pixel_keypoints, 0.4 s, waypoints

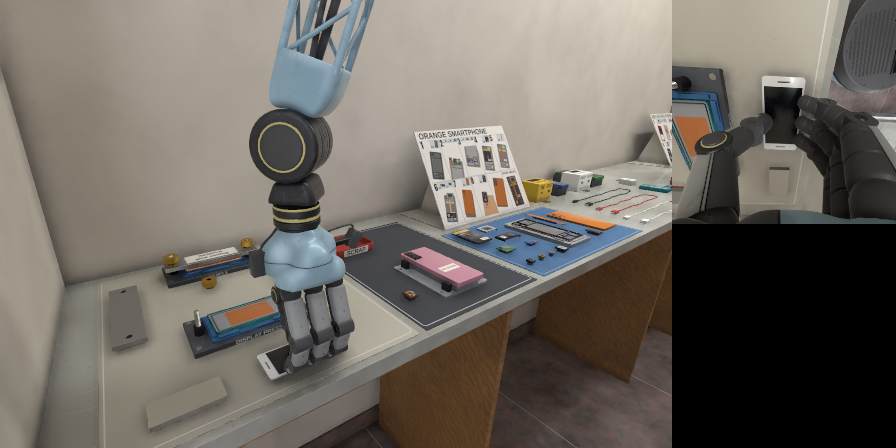R -48 167 514, 1 95 32, 53 27 -80, 31, tips 0 -28 176, 30 26 178, 0 26 179, -30 26 178. Base. Camera 358, -1 -94 -33

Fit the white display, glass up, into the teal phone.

R463541489460648480471667503t500505498i500497499m500496498r500498500 B500500500
